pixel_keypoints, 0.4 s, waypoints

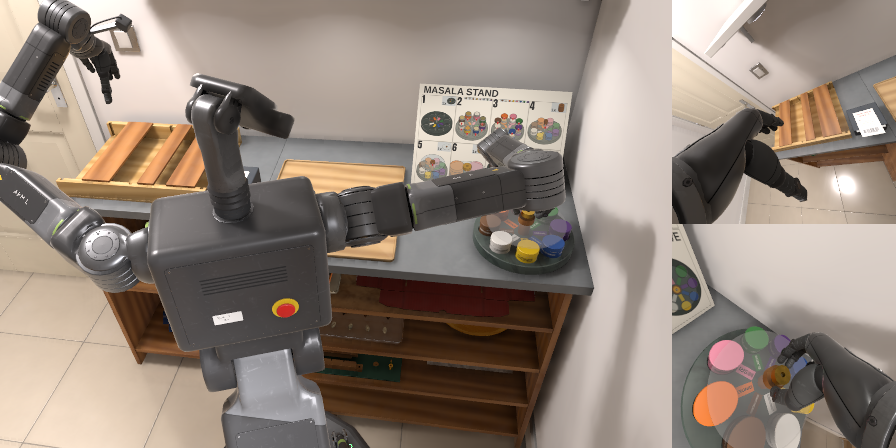R 490 -33 1441, 4 75 66, 98 9 -17, 38, tips 15 21 124, 24 73 125, 6 74 125, -10 40 61, -22 40 56. L -510 -313 1282, 5 75 66, 18 65 -74, 96, tips 15 12 123, 21 -106 124, 4 -106 125, -13 -107 122, -28 -104 102. Base. Camera 1053, -5 -75 -66

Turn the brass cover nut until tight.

R698422499683486488695473510t500499500i500500500m500499500r500500504l500500502 L259217500 B500500500
